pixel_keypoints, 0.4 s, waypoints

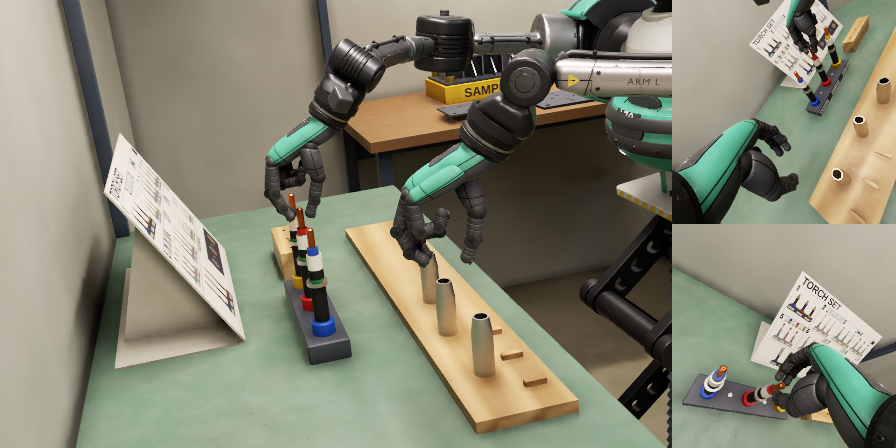R -52 -21 1164, 12 94 32, -99 9 11, 13, tips 15 33 125, 23 61 125, 6 61 126, -10 40 66, -22 39 59. L 124 32 912, 13 94 32, 94 -1 -34, 34, tips 15 -22 124, 24 -71 125, 6 -71 125, -10 -40 66, -21 -39 59. Base. Camera 519, -12 -94 -32

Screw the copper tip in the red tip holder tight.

R451357501470473510456481492t500501500i500500500m500499500r500500500l501500500 L598389500633541499582541501t500500500i500500500m500500500r500499499l500500499 B500500500
